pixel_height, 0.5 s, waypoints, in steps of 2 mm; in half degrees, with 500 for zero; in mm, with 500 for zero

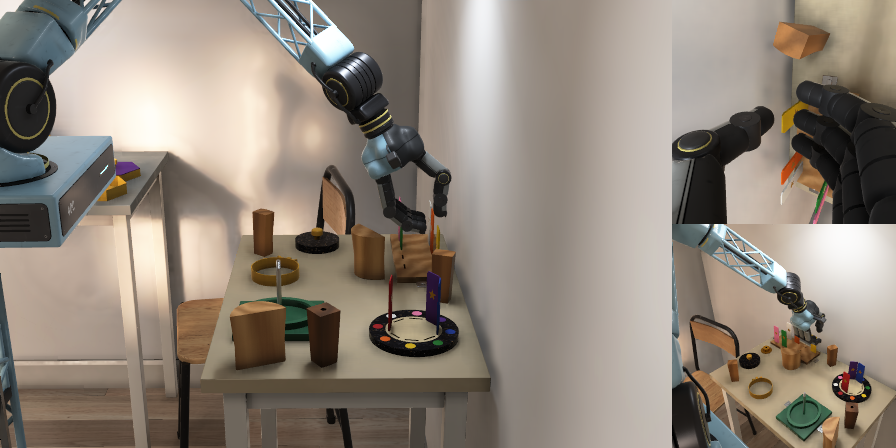R 165 520 1498, 50 87 -5, -86 50 4, 19, tips 0 -22 176, 30 20 178, 0 20 178, -30 20 178. Camera 1462, 0 34 94, 100 1 0

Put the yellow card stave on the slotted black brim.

R434218460493500494501t500500500i500500500m500500500r500500500
